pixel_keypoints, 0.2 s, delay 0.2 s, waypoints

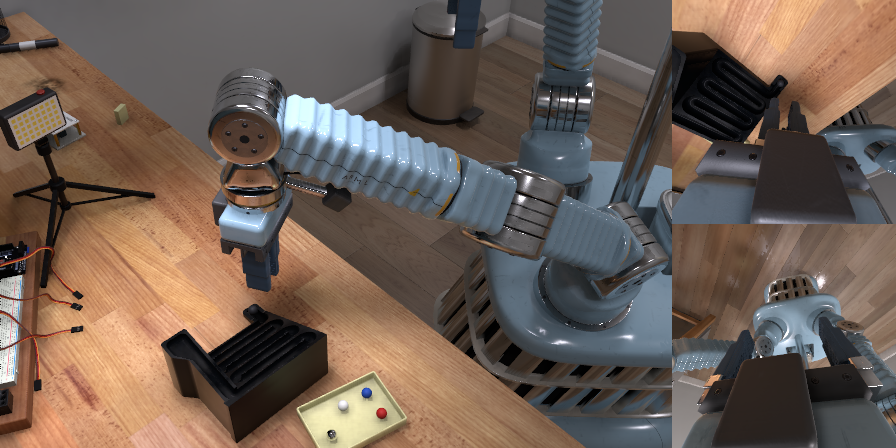R 178 -289 959, 1 73 68, 4 -68 73, 94. L -87 58 798, -2 72 69, 28 -66 69, 16. Camera 1410, -1 -73 -68

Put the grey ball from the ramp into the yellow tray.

R633105501 L399478524413575518401606518
